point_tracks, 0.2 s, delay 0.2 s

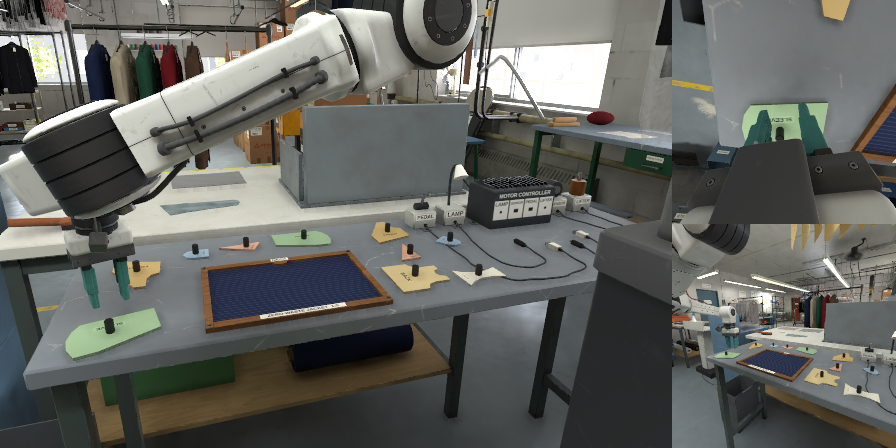R -398 125 795, -1 94 33, 78 -20 59, 38. Base. Camera 1295, 1 -94 -33
0: (96.8, 230.0, 0.755)
1: (90.2, 299.1, 0.778)
2: (125.9, 289.2, 0.812)
base: (0.000, 0.000, 0.000)

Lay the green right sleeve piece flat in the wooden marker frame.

0: (93.3, 239.2, 0.717)
1: (86.5, 311.5, 0.739)
2: (124.1, 300.6, 0.774)
